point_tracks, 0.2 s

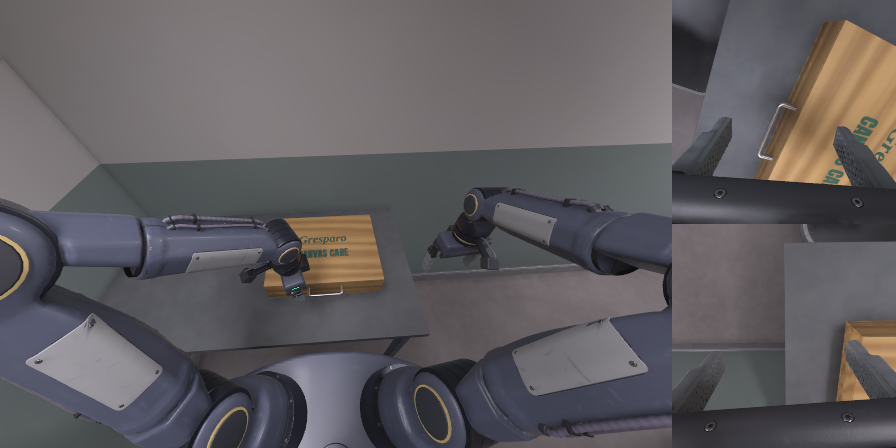R 300 108 608, 0 65 76, -99 11 -9, 109. L -111 157 613, -1 55 83, -36 -78 51, 91. Base. Head -3 49. Camera 780, 0 -66 -75
0: (465.0, 235.7, 0.517)
1: (467.8, 259.7, 0.614)
2: (423.1, 265.7, 0.602)
10: (287.1, 262.6, 0.513)
11: (289.2, 262.9, 0.642)
12: (300.2, 299.8, 0.585)
base: (0.000, 0.000, 0.000)
head: (-0.049, 0.851)

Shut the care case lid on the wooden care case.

0: (465.0, 235.6, 0.517)
1: (467.8, 259.7, 0.614)
2: (423.1, 265.6, 0.602)
10: (270.7, 255.8, 0.505)
11: (273.1, 260.1, 0.632)
12: (288.5, 296.1, 0.571)
head: (-0.047, 0.851)
